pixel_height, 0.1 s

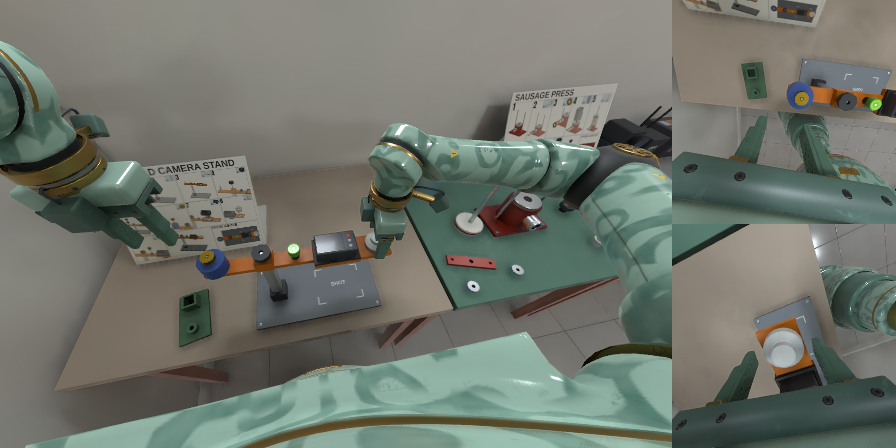R 90 405 274, -1 100 0, 3 0 -100, 70. L -277 279 189, 2 100 1, 100 -3 8, 43. Base. Camera 625, 0 79 61, 100 0 0

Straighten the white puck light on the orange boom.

R381228252500500500500 L150237346 B500500500
